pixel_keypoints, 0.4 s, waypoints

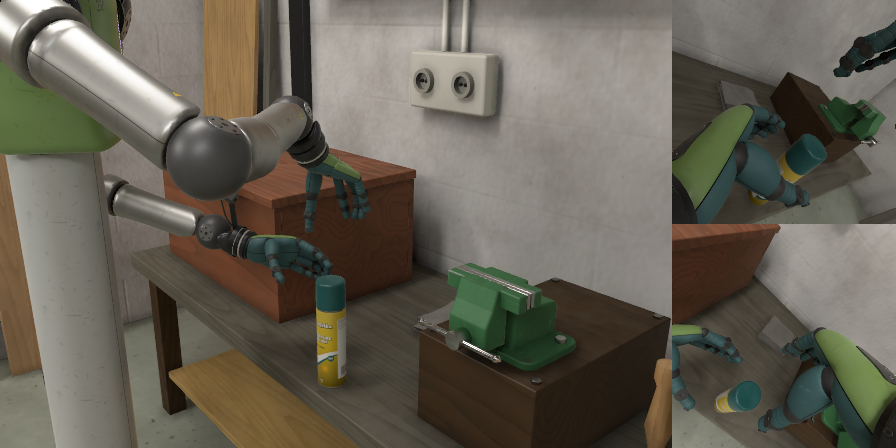R -10 -11 1193, 2 95 31, 69 -24 69, 92, tips 15 -8 124, 21 97 127, 4 101 125, -12 102 122, -27 98 106. L -62 92 1271, 51 55 -66, -84 18 -51, 90, tips 15 6 124, 21 -99 125, 4 -99 125, -12 -100 122, -28 -100 105. Camera 693, -1 -95 -31

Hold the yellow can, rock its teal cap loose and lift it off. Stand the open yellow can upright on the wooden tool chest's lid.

R487416506466524503509500508t500500500i500505499m500500500r500499500l499503498 L441562531445625535490606531t500500500i500500500m500500500r500500500
